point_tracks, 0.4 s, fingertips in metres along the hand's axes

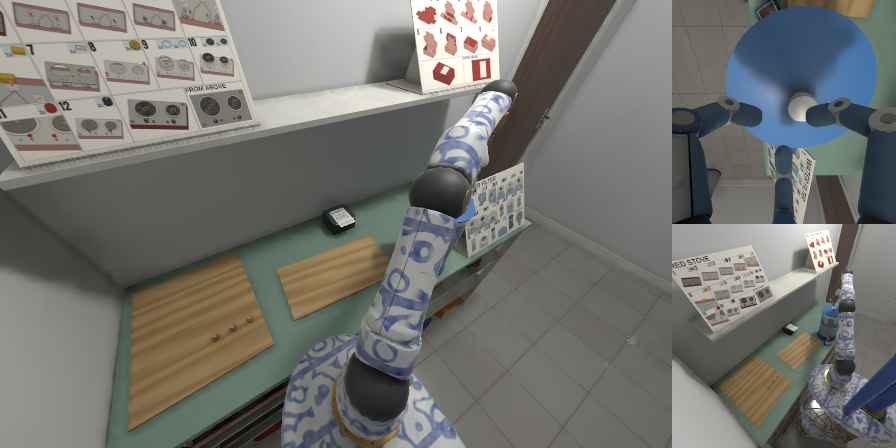R 364 -104 682, 1 72 70, 0 -70 72, 45, tips 0 -30 133, 26 15 133, -26 15 133. Base. Camera 1622, 0 -73 -69
0: (470.9, 151.7, 0.599)
1: (458.8, 195.2, 0.659)
2: (450.5, 182.7, 0.706)
3 thumb: (0.000, -0.030, 0.133)
4 index: (0.026, 0.015, 0.133)
5 middle: (-0.026, 0.015, 0.133)
base: (0.000, 0.000, 0.000)

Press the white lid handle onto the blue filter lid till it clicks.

0: (491.6, 159.0, 0.560)
1: (477.5, 205.7, 0.616)
2: (466.0, 189.8, 0.670)
3 thumb: (0.000, -0.036, 0.137)
4 index: (0.032, 0.018, 0.138)
5 middle: (-0.032, 0.019, 0.138)
